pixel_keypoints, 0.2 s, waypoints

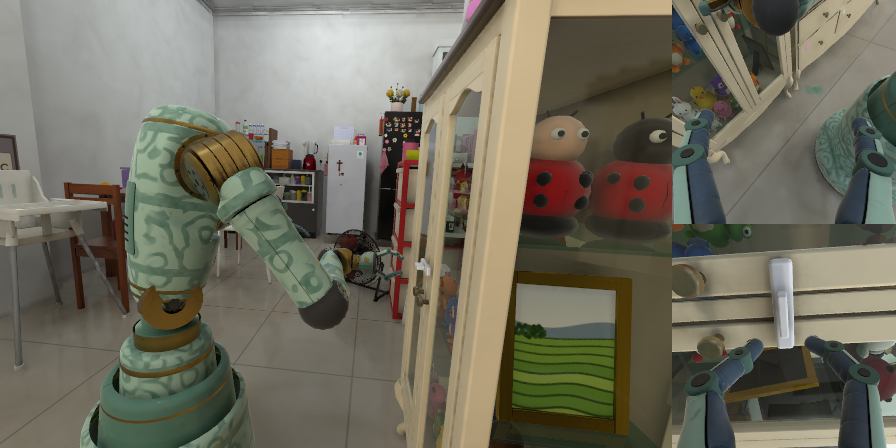R 157 102 747, 99 5 -10, 4 -99 -16, 26, tips 0 -19 97, 0 18 97. L -130 42 909, 49 64 -59, -85 20 -50, 83, tips 0 50 96, 0 -49 97. Camera 978, 4 -99 -17

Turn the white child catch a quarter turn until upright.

R522556501569571500571550502t500505500i500496500 L441483500440525500471514500
